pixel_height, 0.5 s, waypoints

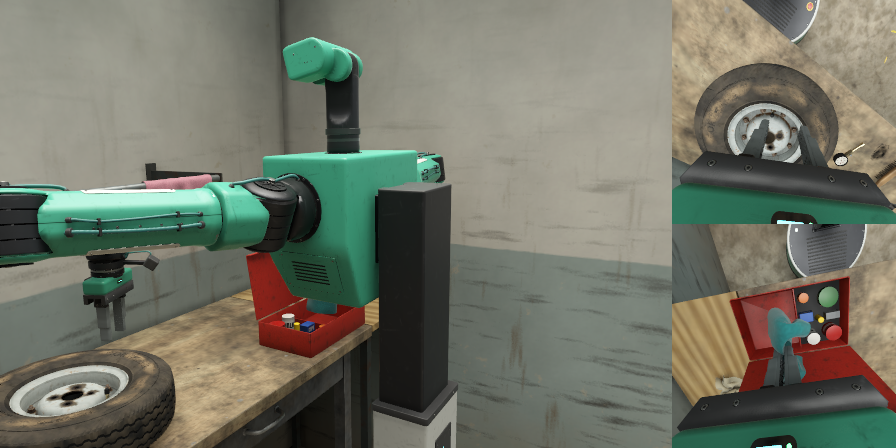R -58 386 1647, 0 100 0, -54 0 -84, 3. L -472 401 1040, 0 100 1, -12 0 -99, 44. Base. Camera 656, 0 17 98, 100 2 0

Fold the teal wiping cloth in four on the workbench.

R319252270500500500499 L112329255500500500500 B500500500
